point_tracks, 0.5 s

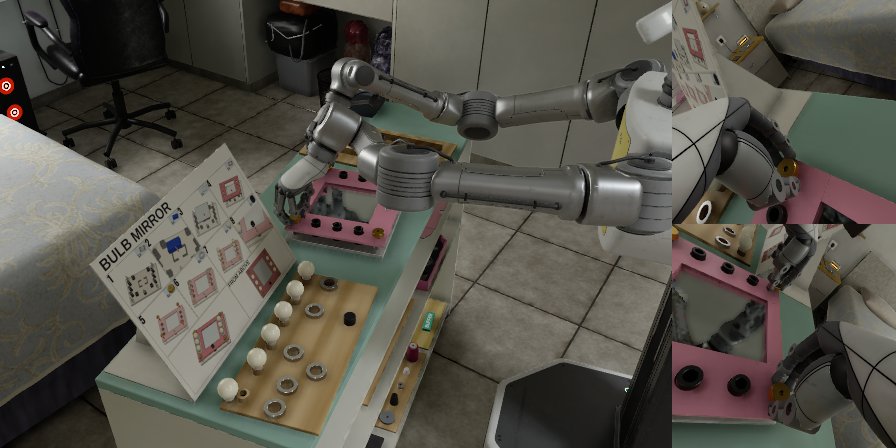R -24 -149 1673, 1 81 59, -66 45 -60, 18, tips 16 33 134, 26 67 136, 7 68 135, -11 43 69. L -92 -20 1496, 0 81 58, 81 -34 47, 19, tips 16 -33 134, 25 -68 135, 7 -69 135, -11 -44 66. Base. Camera 1740, -1 -81 -59
0: (324.7, 121.5, 1.602)
1: (330.7, 161.1, 1.684)
2: (320.6, 167.1, 1.661)
3: (0.016, 0.033, 0.134)
4: (0.026, 0.067, 0.136)
5: (0.007, 0.068, 0.135)
6: (-0.011, 0.043, 0.069)
10: (292.0, 168.4, 1.426)
11: (301.3, 211.3, 1.505)
12: (286.9, 217.0, 1.487)
13: (0.016, -0.033, 0.134)
14: (0.025, -0.068, 0.135)
15: (0.007, -0.069, 0.135)
16: (-0.011, -0.044, 0.066)
base: (0.000, 0.000, 0.000)

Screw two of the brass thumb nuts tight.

0: (325.5, 121.8, 1.599)
1: (330.6, 165.2, 1.667)
2: (321.8, 164.0, 1.672)
3: (0.017, 0.049, 0.129)
4: (0.024, 0.058, 0.133)
5: (0.006, 0.058, 0.132)
6: (-0.011, 0.044, 0.063)
10: (291.7, 168.5, 1.424)
11: (298.4, 215.7, 1.490)
12: (289.7, 212.9, 1.499)
13: (0.017, -0.049, 0.129)
14: (0.024, -0.061, 0.133)
15: (0.006, -0.061, 0.132)
16: (-0.011, -0.045, 0.062)
